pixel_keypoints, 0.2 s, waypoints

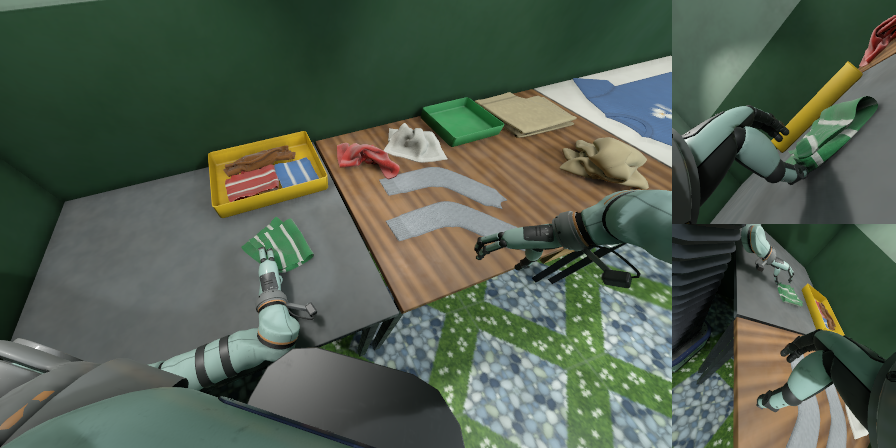R 338 74 504, 3 59 81, -92 -30 25, 61, tips 13 3 105, 18 77 106, 4 77 105. L -165 102 631, -22 -11 97, 26 95 16, 48, tips 13 -9 104, 18 -70 106, 3 -70 105. Base. Head 14 49. Camera 1383, -3 -58 -81

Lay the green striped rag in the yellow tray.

R698502500685563498639542501t500500500i500499500m500500500 L435578504441571502434539504t500500500i500500500 B500500500 E499500
